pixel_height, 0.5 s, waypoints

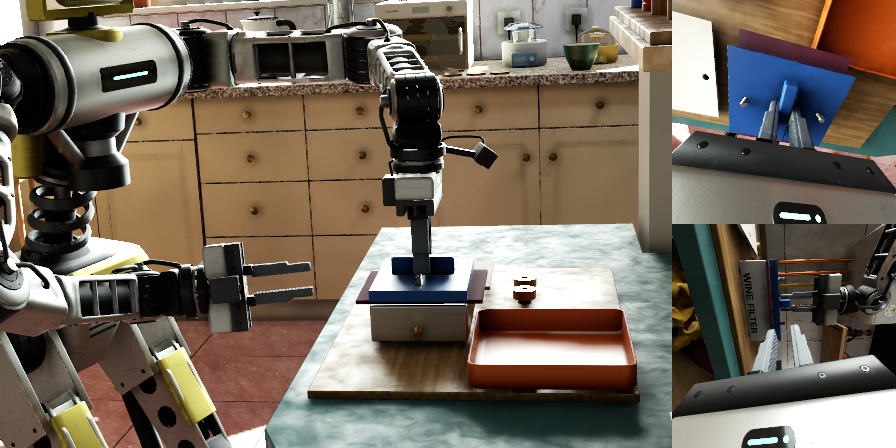R -66 386 1374, 100 -5 1, -5 -98 20, 20. L 89 375 1382, 0 100 0, -18 0 -98, 15. Base. Camera 469, -1 22 97, 100 6 0

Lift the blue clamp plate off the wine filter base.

R302279083500500500500 L421246115500500500485 B500500500
